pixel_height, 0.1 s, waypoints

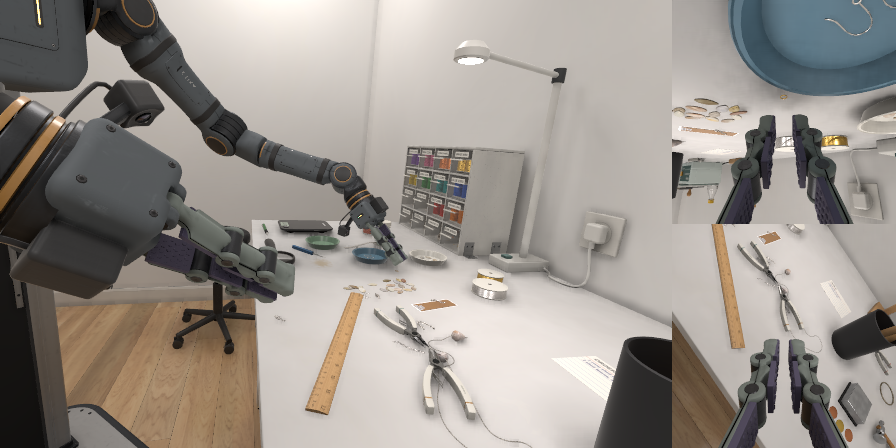R -48 103 246, 67 53 52, 74 -54 -41, 8. L 159 234 751, 59 71 -39, 55 1 84, 15. Camera 272, 2 22 98, 100 -7 0

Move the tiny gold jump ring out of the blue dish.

R265278169500500500501 L395260024500500500500
